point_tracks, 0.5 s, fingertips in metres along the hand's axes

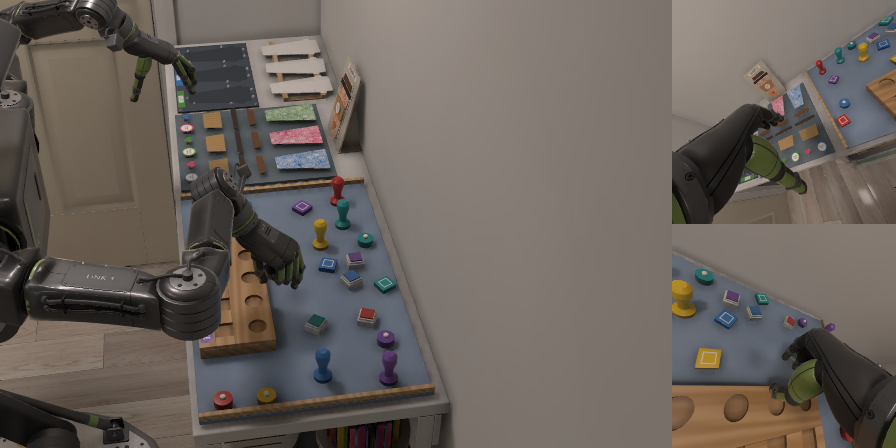R -104 102 1752, -1 78 62, 97 15 -18, 27, tips 15 18 124, 15 76 126, 7 44 74, -10 41 65, -22 39 60. L -355 -270 1965, 0 78 62, -95 19 -24, 96, tips 15 12 123, 21 -106 124, 4 -106 125, -13 -107 122, -28 -104 102. Base. Camera 2046, 1 -78 -62
0: (276.0, 227.8, 1.677)
1: (265.8, 276.7, 1.756)
2: (290.5, 281.0, 1.747)
3 thumb: (0.015, 0.018, 0.124)
4 index: (0.015, 0.076, 0.126)
5 middle: (0.007, 0.044, 0.074)
6 ring: (-0.010, 0.041, 0.065)
7 little: (-0.022, 0.039, 0.060)
10: (155.4, 38.4, 1.890)
11: (133.8, 95.7, 1.951)
12: (190.1, 87.0, 1.978)
13 thumb: (0.015, 0.012, 0.123)
14 index: (0.021, -0.106, 0.124)
15 middle: (0.004, -0.106, 0.125)
16 ring: (-0.013, -0.107, 0.122)
17 little: (-0.028, -0.104, 0.102)
base: (0.000, 0.000, 0.000)

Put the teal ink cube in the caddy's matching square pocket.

0: (313.8, 254.3, 1.644)
1: (303.4, 301.0, 1.728)
2: (326.5, 309.4, 1.711)
3 thumb: (0.015, 0.017, 0.124)
4 index: (0.015, 0.076, 0.125)
5 middle: (0.007, 0.044, 0.073)
6 ring: (-0.010, 0.040, 0.066)
7 little: (-0.021, 0.039, 0.059)
10: (155.5, 38.5, 1.890)
11: (134.0, 95.7, 1.951)
12: (190.3, 87.0, 1.978)
